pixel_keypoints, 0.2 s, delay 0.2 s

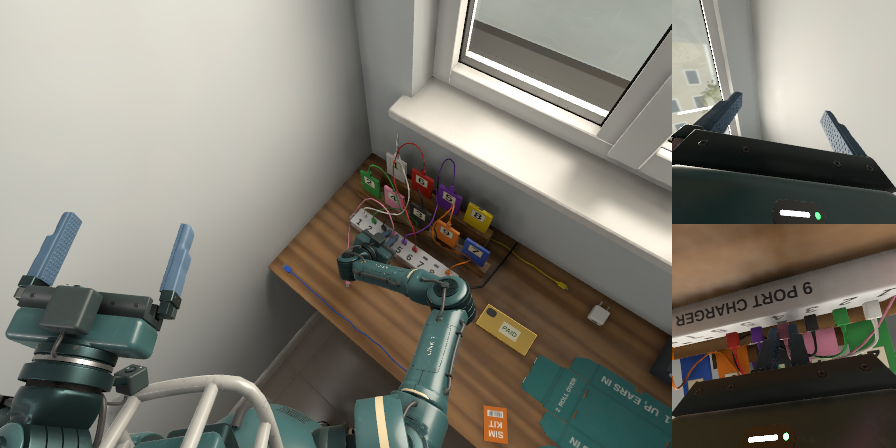R 164 36 1162, 62 -35 70, -74 -55 37, 15. L -219 8 411, 8 -86 50, -99 -10 -2, 110. Base. Camera 1142, -15 -41 -90

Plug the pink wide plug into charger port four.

R534543515558524520552518515 L246681503231498503354517503 B500500500
